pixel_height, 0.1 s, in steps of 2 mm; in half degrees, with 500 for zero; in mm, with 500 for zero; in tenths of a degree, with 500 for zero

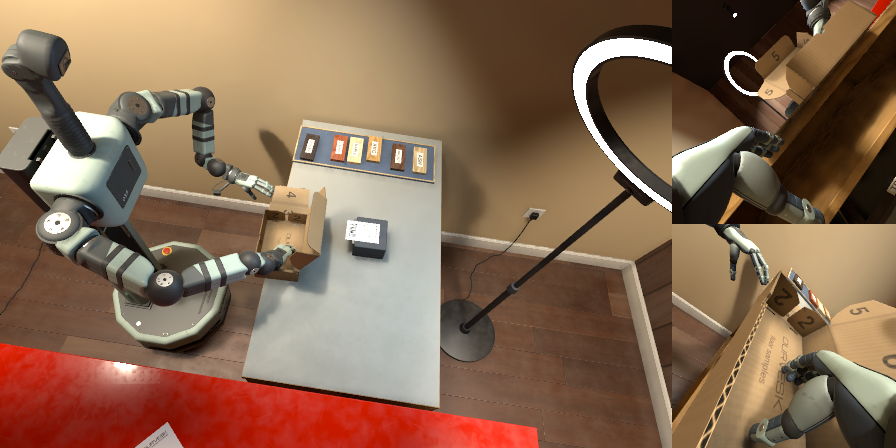R -94 1305 603, 2 100 0, 48 -1 88, 69, tips 12 -2 104, 18 81 105, 4 77 105, -10 82 102. L -188 1365 906, 63 73 -24, -69 68 26, 81, tips 13 10 103, 18 -89 104, 3 -89 105, -11 -90 103. Base. Camera 2179, 6 86 50, 100 -7 0

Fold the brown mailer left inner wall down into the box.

R278264427498501504485t503510501i500500500m500493502r500500500 L267197406500500500500t500501500i500500501m500500500r500500500
